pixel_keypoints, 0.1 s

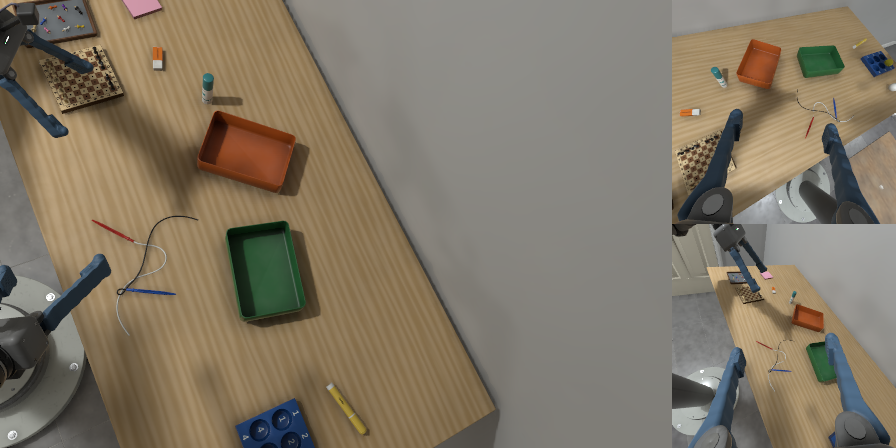R -385 66 742, 3 -52 85, 99 -11 -11, 124. L -465 -221 957, 44 42 79, -12 90 -41, 124. Camera 1186, 24 -33 -91

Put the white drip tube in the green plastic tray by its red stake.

R171661503176578501263563504
